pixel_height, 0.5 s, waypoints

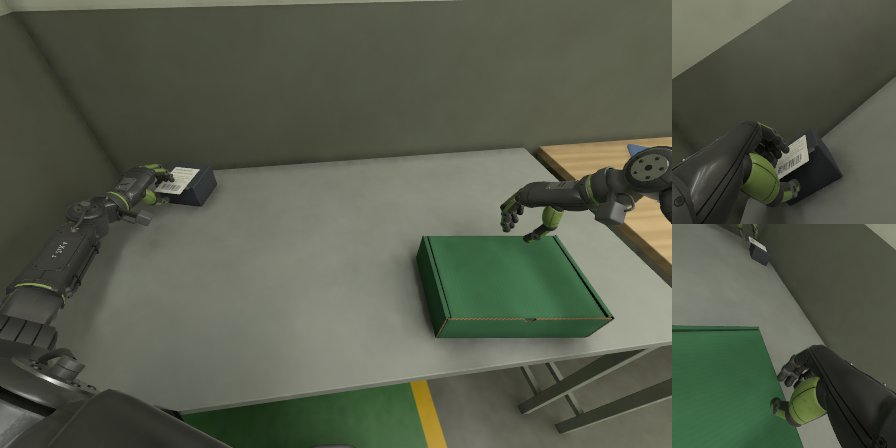R 371 442 408, -1 100 1, -67 -2 74, 24, tips 15 27 124, 21 67 125, 4 66 125, -13 68 122, -28 69 109. L -457 510 625, 10 76 64, -11 65 -75, 40, tips 15 -19 124, 21 -74 125, 4 -74 125, -12 -75 122, -28 -77 110. Base. Head 21 46. Camera 597, 0 72 70, 100 0 0

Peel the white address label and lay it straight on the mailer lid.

R518230154500500500499t500500500i500500500m500499499r500500500l500500500 L170183086500500500494t500495500i500505500m500504500r500506500l500504500 B500500500
